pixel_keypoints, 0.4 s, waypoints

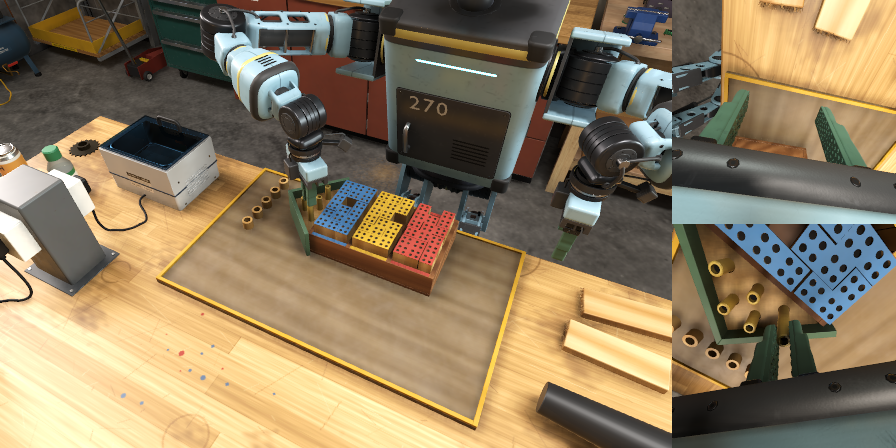R -60 -59 1007, 2 71 71, 45 63 -64, 13. L 421 28 832, 1 70 71, -45 64 -62, 70. Base. Camera 800, -2 -71 -71

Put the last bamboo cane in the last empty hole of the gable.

R469399507471460502475468510 L749448500
